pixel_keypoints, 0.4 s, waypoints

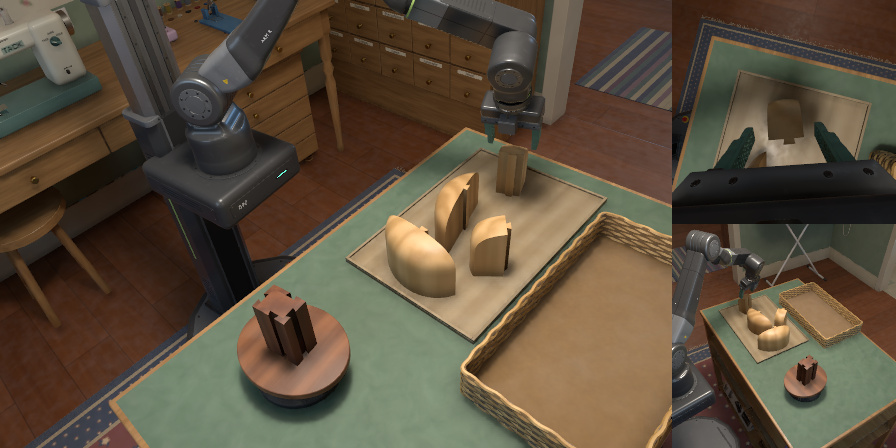R 366 -175 1141, 28 46 84, 89 21 -41, 78. Base. Camera 840, -14 -73 -67

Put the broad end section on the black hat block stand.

R675347550653393544699403546 B500500500
